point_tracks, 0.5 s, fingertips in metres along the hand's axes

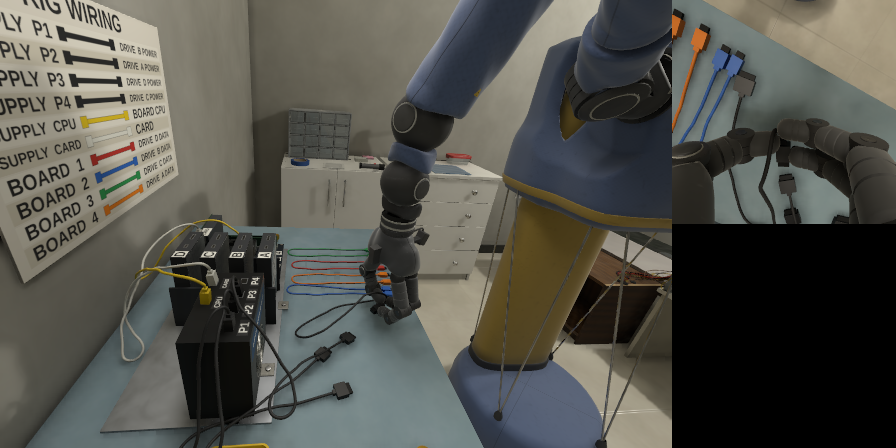R 95 166 603, -5 88 46, 50 43 -76, 2, tips 0 -16 158, 15 3 159, -15 16 161. Base. Camera 1231, 7 -91 -41
0: (390.9, 256.0, 0.547)
1: (379.1, 302.3, 0.611)
2: (386.0, 309.4, 0.594)
3 thumb: (0.000, -0.016, 0.158)
4 index: (0.015, 0.003, 0.159)
5 middle: (-0.015, 0.016, 0.161)
base: (0.000, 0.000, 0.000)

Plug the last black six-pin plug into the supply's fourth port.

0: (381.3, 251.4, 0.531)
1: (373.1, 297.2, 0.600)
2: (380.6, 302.9, 0.588)
3 thumb: (0.000, -0.002, 0.150)
4 index: (0.015, -0.005, 0.153)
5 middle: (-0.015, 0.003, 0.154)
